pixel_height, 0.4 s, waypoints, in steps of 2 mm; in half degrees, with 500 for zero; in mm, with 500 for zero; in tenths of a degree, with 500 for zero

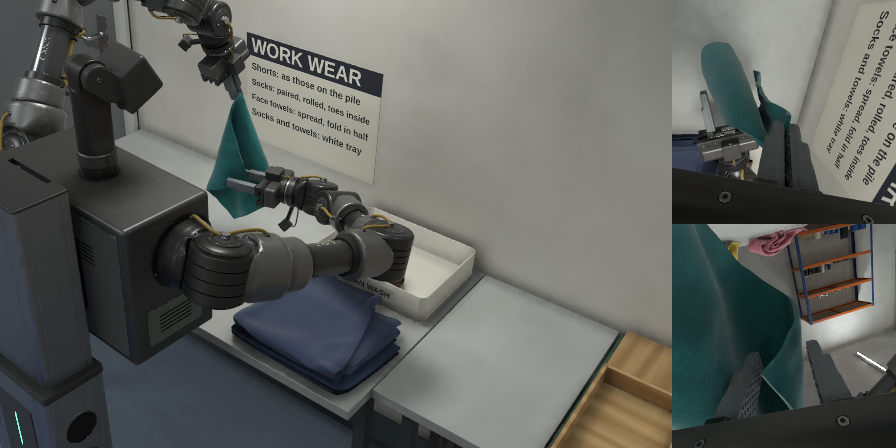R -180 898 1589, -93 0 36, -36 0 -93, 42. L -187 711 1642, 23 93 30, 54 -38 75, 3. Base. Camera 1847, 3 54 84, 100 -5 0

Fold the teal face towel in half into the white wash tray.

R236177474500500500458 L235093568500500500497
